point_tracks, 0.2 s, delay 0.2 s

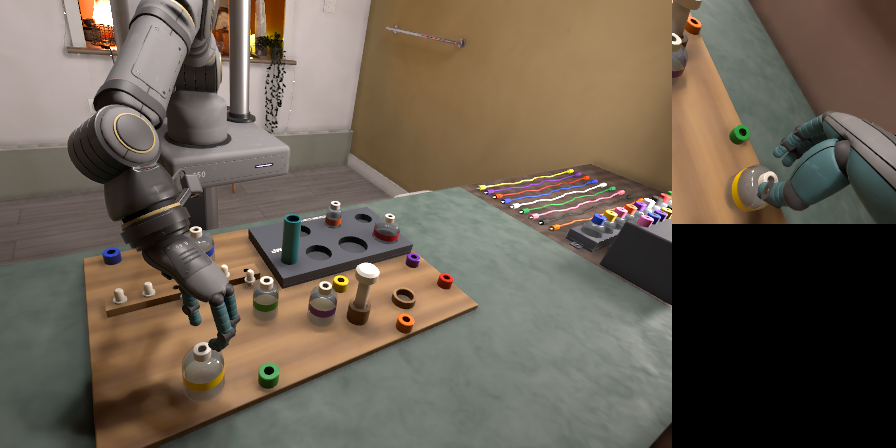R -148 118 428, -13 85 52, 82 39 -42, 29, tips 13 19 105, 18 60 106, 4 60 105. Base. Camera 1177, 13 -85 -51
0: (201.4, 240.0, 0.366)
1: (192.7, 315.2, 0.438)
2: (221.5, 336.5, 0.417)
3: (0.013, 0.019, 0.105)
4: (0.018, 0.060, 0.106)
5: (0.004, 0.060, 0.105)
base: (0.000, 0.000, 0.000)

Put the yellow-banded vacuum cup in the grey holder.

0: (194.5, 254.1, 0.362)
1: (186.8, 328.2, 0.433)
2: (214.8, 350.7, 0.412)
3: (0.013, 0.018, 0.105)
4: (0.018, 0.061, 0.106)
5: (0.004, 0.059, 0.106)
